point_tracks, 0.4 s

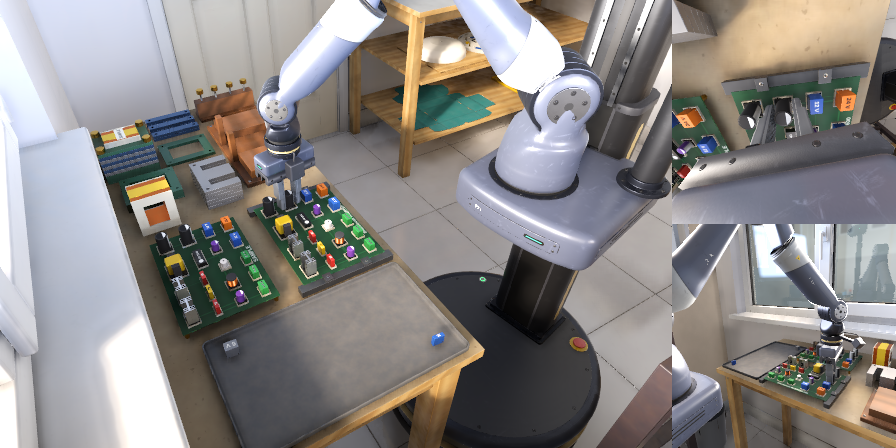R -98 -50 999, 1 75 66, 79 -41 46, 25. Base. Camera 655, -2 -75 -66
0: (283.0, 149.4, 0.920)
1: (278.5, 202.9, 0.989)
2: (296.6, 194.4, 1.010)
base: (0.000, 0.000, 0.000)

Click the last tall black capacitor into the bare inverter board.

0: (282.4, 147.7, 0.917)
1: (275.9, 202.5, 0.984)
2: (298.3, 191.9, 1.009)
